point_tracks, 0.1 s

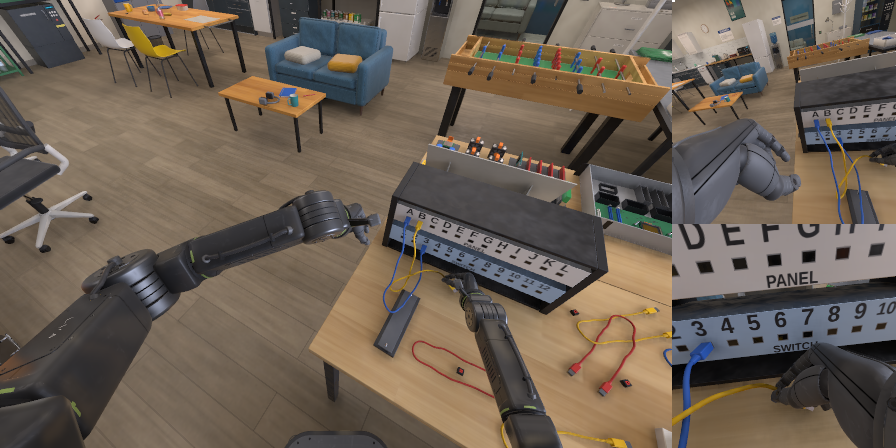R 333 166 797, -44 5 90, 79 -46 41, 0, tips 13 34 105, 13 48 106, 5 36 58, -8 33 52, -18 33 47. L 66 24 589, 44 62 65, -6 74 -67, 11, tips 13 -23 104, 13 -56 105, 5 -37 62, -9 -34 55, -18 -33 49. Base. Head 0 48. Camera 742, 0 -67 -75
0: (483.1, 284.5, 0.690)
1: (443.6, 280.0, 0.793)
2: (447.7, 276.4, 0.801)
3: (0.013, 0.034, 0.105)
4: (0.013, 0.048, 0.106)
5: (0.005, 0.036, 0.058)
6: (-0.008, 0.033, 0.052)
7: (-0.018, 0.033, 0.047)
10: (341.8, 197.0, 0.511)
11: (364.9, 239.2, 0.579)
12: (364.7, 228.6, 0.599)
13: (0.013, -0.023, 0.104)
14: (0.013, -0.056, 0.105)
15: (0.005, -0.037, 0.062)
16: (-0.009, -0.034, 0.055)
17: (-0.018, -0.033, 0.049)
base: (0.000, 0.000, 0.000)
head: (-0.001, 0.839)

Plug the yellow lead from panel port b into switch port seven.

0: (483.0, 284.5, 0.690)
1: (443.5, 280.0, 0.793)
2: (447.7, 276.4, 0.802)
3: (0.013, 0.043, 0.102)
4: (0.015, 0.040, 0.103)
5: (0.005, 0.036, 0.056)
6: (-0.008, 0.035, 0.050)
7: (-0.018, 0.034, 0.046)
10: (341.8, 197.0, 0.511)
11: (365.0, 239.3, 0.578)
12: (364.8, 228.6, 0.599)
17: (-0.018, -0.033, 0.048)
